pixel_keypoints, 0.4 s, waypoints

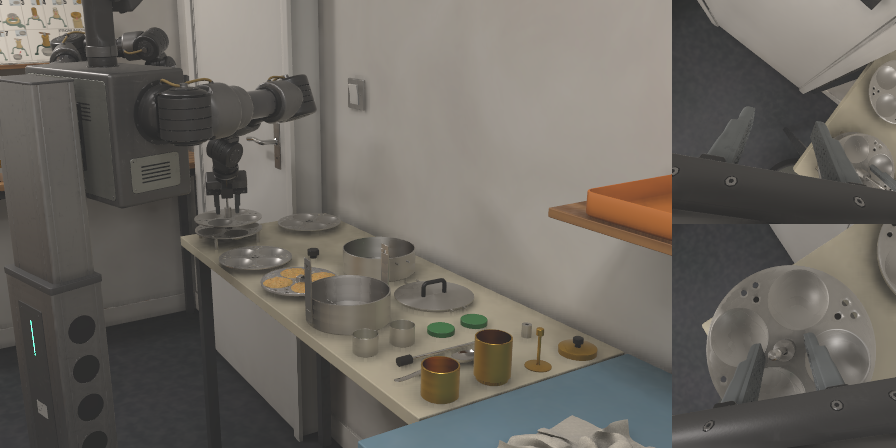R -304 -43 2192, -6 72 69, 99 -6 15, 42. L -444 -277 2343, 26 77 58, 81 15 -56, 60. Base. Camera 1455, -1 -96 -28

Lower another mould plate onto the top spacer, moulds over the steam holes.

R394415476385467476404465476 L337310500362363500343360500 B500500500
